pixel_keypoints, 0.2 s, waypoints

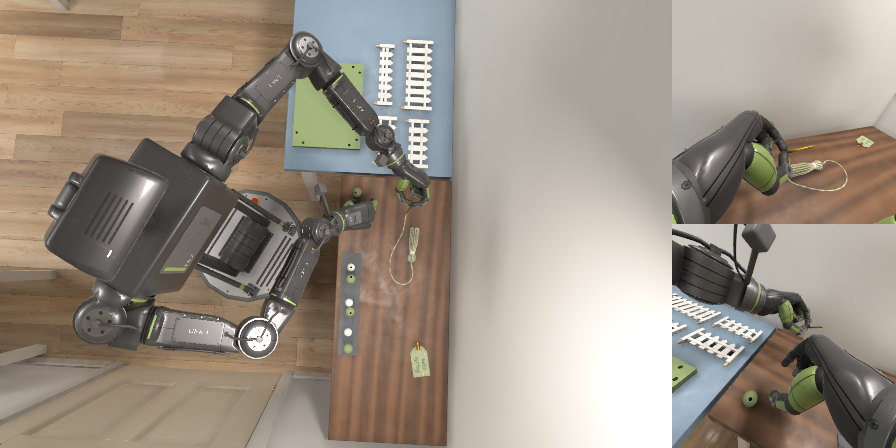R 80 -66 1167, 15 -32 93, 98 -5 -18, 27, tips 15 18 124, 15 76 125, 7 44 74, -10 40 66, -21 39 60. L 223 -49 1148, 2 87 50, -97 -10 22, 0, tips 16 -38 106, 19 -51 108, 7 -45 63, -10 -43 56, -22 -41 51. Base. Camera 1263, 0 -11 -99

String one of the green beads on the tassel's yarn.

R522485499520467499533466500t500499500i500500500m500500500r500500500l500500500 L579417499572474499579475499t503490494i502508495m500500500r500500500l500500500 B490511535
